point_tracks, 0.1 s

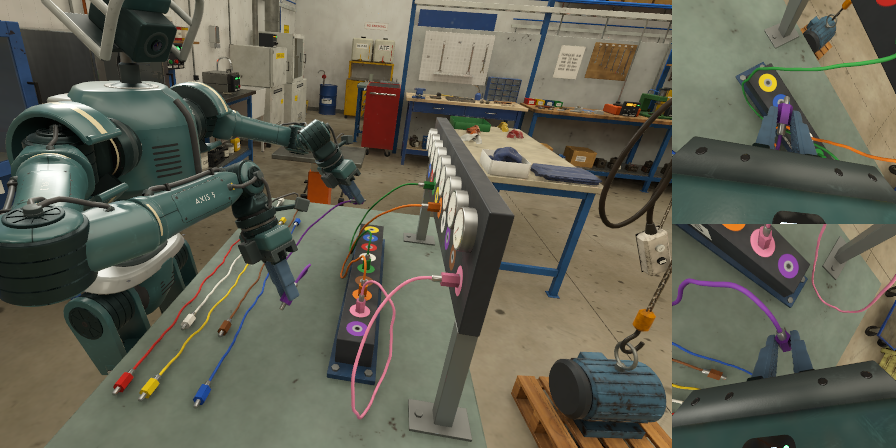R -86 120 685, 34 91 23, 58 -1 -81, 19. L 54 -69 1037, 51 69 52, 57 18 -80, 19. Base. Camera 562, 7 -90 -42
0: (260.5, 229.1, 0.657)
1: (281.6, 288.8, 0.701)
2: (292.1, 291.6, 0.669)
10: (332.4, 163.1, 0.975)
11: (359.6, 198.4, 1.021)
12: (350.8, 196.5, 1.052)
base: (0.000, 0.000, 0.000)

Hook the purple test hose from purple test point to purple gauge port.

0: (267.7, 232.8, 0.662)
1: (298.7, 288.4, 0.702)
2: (302.7, 290.5, 0.684)
10: (335.0, 157.5, 0.922)
11: (362.9, 195.9, 0.963)
12: (358.9, 195.0, 0.981)
